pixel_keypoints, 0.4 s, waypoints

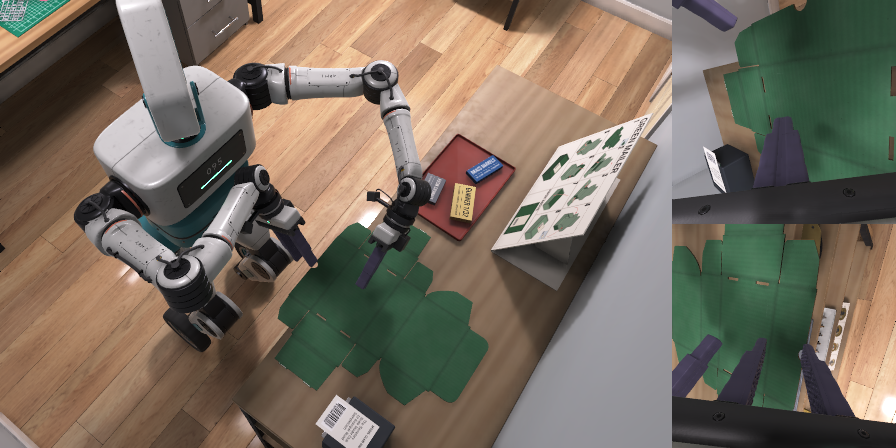R -78 82 1397, 41 69 60, -69 -19 70, 44. L 64 141 1382, -44 83 34, 41 -16 90, 0. Base. Camera 1348, 2 -48 -88

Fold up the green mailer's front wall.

R448519544477571542461562541 L546541536526597535523600535 B499500500
